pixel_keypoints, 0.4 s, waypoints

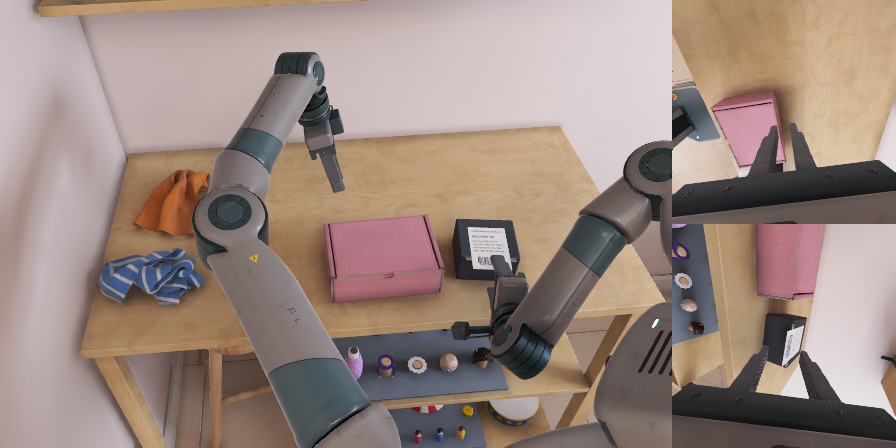R 307 100 1140, 11 -34 93, 1 -94 -35, 57. L 2 -88 1205, 25 66 71, -11 -71 70, 22. Base. Camera 1768, -1 -71 -71

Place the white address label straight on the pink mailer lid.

R665605520654582514657544521 L483366501499426498500441503 B500500500
